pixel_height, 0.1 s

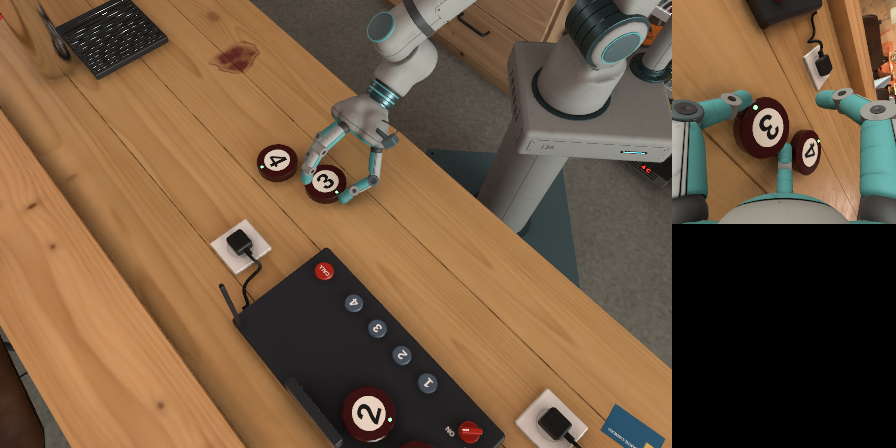R -26 885 580, -58 58 -57, -82 -41 41, 92, tips 0 -56 179, 48 28 179, -48 30 179. Camera 926, 0 88 48, 100 0 0

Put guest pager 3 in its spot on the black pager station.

R321178039500500500470t500516496i480488494m521485494
